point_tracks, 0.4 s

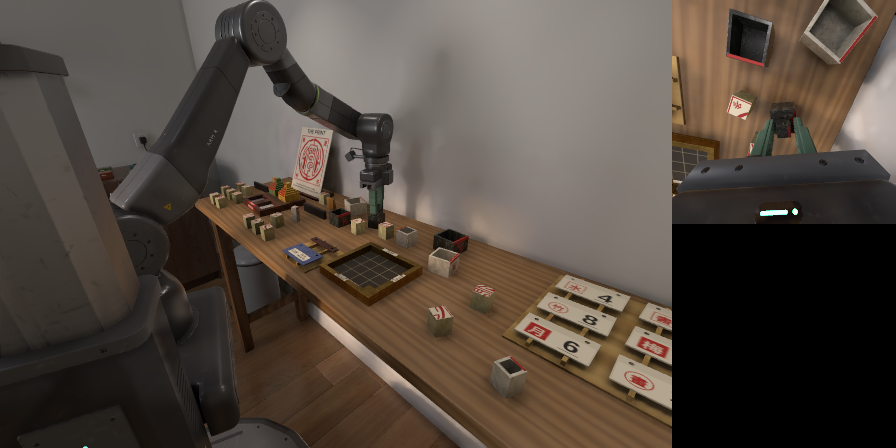R 119 -48 914, 6 91 41, 55 -37 75, 27. Base. Camera 396, -6 -91 -41
0: (375.4, 166.2, 0.865)
1: (371.9, 209.4, 0.896)
2: (379.3, 204.0, 0.931)
base: (0.000, 0.000, 0.000)

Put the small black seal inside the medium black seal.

0: (375.1, 172.3, 0.872)
1: (373.8, 213.4, 0.913)
2: (376.9, 211.0, 0.928)
